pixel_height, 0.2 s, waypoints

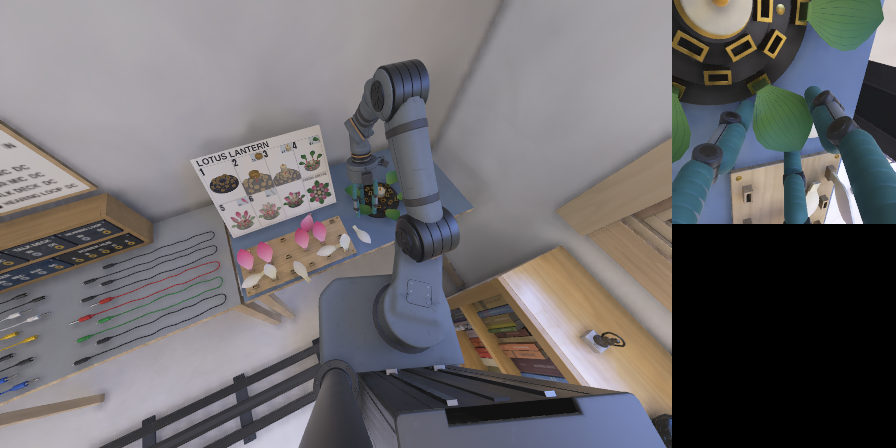R 109 710 456, 14 92 -36, 92 -25 -29, 53. Base. Head -4 61. Camera 758, 0 88 48, 100 0 0

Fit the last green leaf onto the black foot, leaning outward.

R364209042502499498514 B500500500 E499500
